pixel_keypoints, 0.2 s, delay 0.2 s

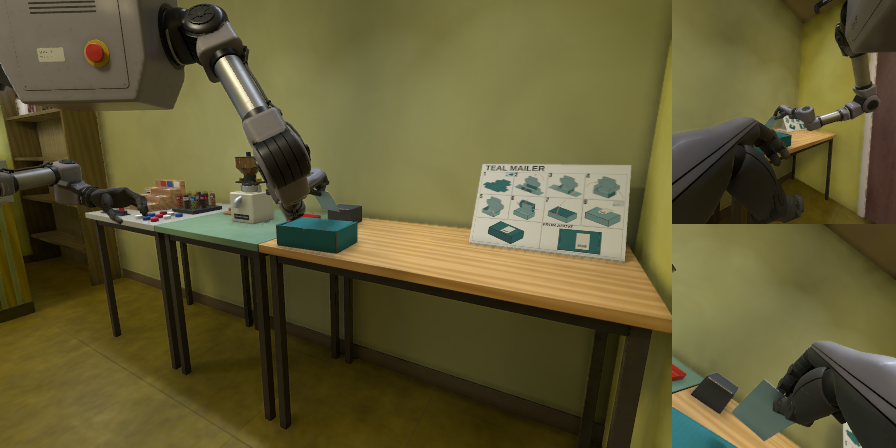R -56 -110 1173, 40 45 80, 29 -89 35, 0, tips 15 41 124, 21 53 125, 5 51 125, -12 43 55, -28 40 51. L -608 -29 1023, 65 68 -34, -76 54 -36, 48, tips 15 -16 124, 23 -79 125, 5 -78 125, -14 -79 122, -35 -79 109. Base. Camera 1110, -2 -98 -21

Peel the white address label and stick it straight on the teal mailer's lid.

R466424503t501511496i499493497m500495497r500500500l500500500 L277445500281494498306474501t500500500i500500500m500500500r500500500l500500500
